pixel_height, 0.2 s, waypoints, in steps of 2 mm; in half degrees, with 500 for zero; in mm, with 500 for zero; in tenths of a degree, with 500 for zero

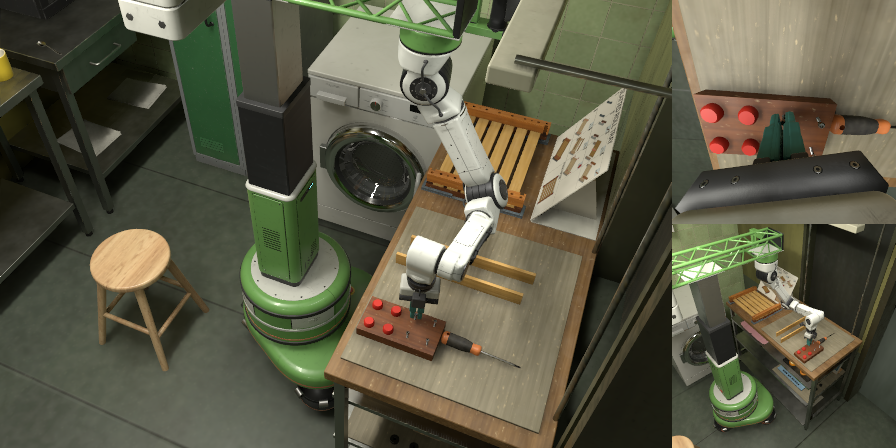R 194 1384 975, 0 100 0, 99 0 -16, 7. Base. Camera 2311, -1 73 68, 100 1 0

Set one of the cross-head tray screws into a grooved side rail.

R416308470500500500493 B500500500
